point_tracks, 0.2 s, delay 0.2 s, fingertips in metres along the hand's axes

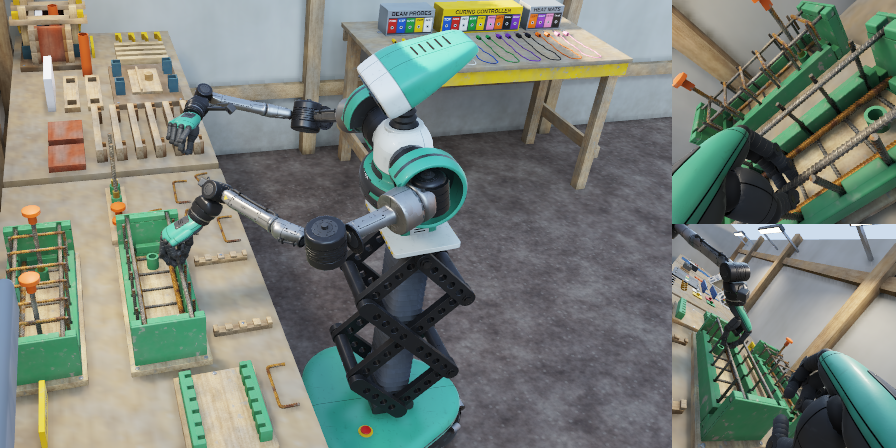R -439 -197 2135, -18 98 -2, -13 -4 -99, 9, tips 18 30 106, 18 64 108, 6 43 74, -10 40 66, -21 39 60. L -404 91 1892, -6 85 52, 95 -11 29, 5, tips 16 -36 125, 24 -56 125, 6 -56 125, -10 -41 57, -21 -38 54. Base. Camera 1284, 7 -83 -55
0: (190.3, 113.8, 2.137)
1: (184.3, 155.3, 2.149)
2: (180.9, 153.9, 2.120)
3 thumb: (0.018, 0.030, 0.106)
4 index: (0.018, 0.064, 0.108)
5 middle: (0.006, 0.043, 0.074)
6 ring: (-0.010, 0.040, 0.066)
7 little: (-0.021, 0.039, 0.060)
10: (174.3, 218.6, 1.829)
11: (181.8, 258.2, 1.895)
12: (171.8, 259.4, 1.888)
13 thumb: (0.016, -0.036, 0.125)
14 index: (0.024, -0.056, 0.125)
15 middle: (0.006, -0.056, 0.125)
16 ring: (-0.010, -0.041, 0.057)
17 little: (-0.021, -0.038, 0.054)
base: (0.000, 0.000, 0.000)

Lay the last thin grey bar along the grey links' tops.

0: (190.4, 113.7, 2.137)
1: (184.4, 155.2, 2.149)
2: (181.0, 153.9, 2.120)
4 index: (0.018, 0.064, 0.107)
10: (174.5, 219.6, 1.831)
11: (180.9, 259.2, 1.897)
12: (173.0, 260.2, 1.891)
13 thumb: (0.017, -0.051, 0.119)
14 index: (0.022, -0.049, 0.123)
15 middle: (0.006, -0.050, 0.122)
17 little: (-0.020, -0.038, 0.054)
